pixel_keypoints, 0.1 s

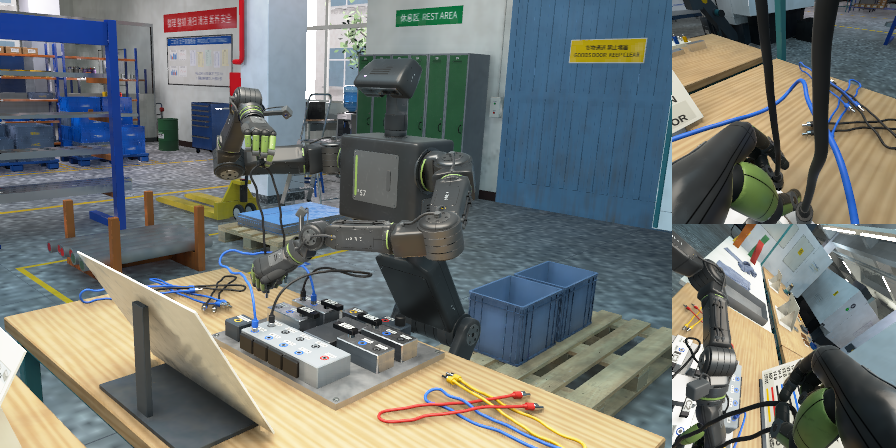R -169 -133 1475, 2 100 -9, 40 -9 -91, 0, tips 17 34 107, 19 50 108, 7 45 63, -10 43 56, -22 42 51. L -174 153 1556, -14 68 72, 97 -5 23, 14, tips 15 -26 124, 15 -67 126, 6 -44 74, -10 -40 66, -21 -39 59. Base. Camera 612, 3 -97 -23

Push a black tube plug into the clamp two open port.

R429343500t501508496i502492494m500500500r500500500l501499501 L434542484440587485423589484t500500500i500499500m500500500r500500500l501500499 B500500500
